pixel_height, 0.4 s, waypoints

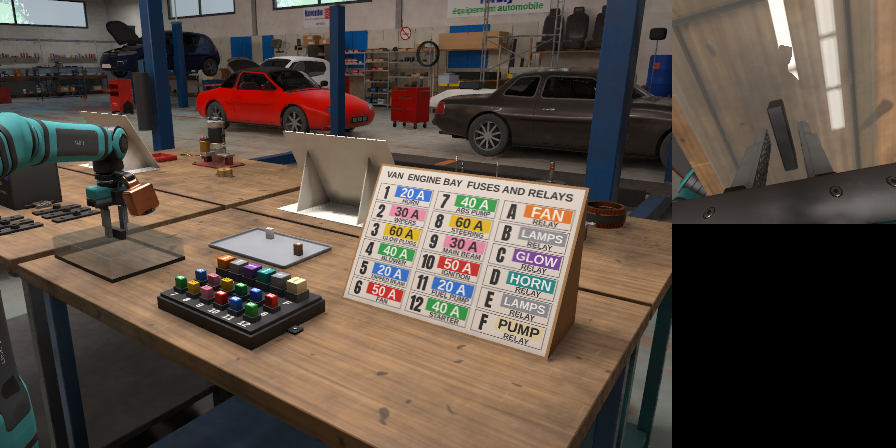R -562 407 1331, -1 100 0, 63 0 78, 31. Base. Camera 483, 0 28 96, 100 1 0

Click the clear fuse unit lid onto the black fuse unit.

R115231074500500500469 B500500500
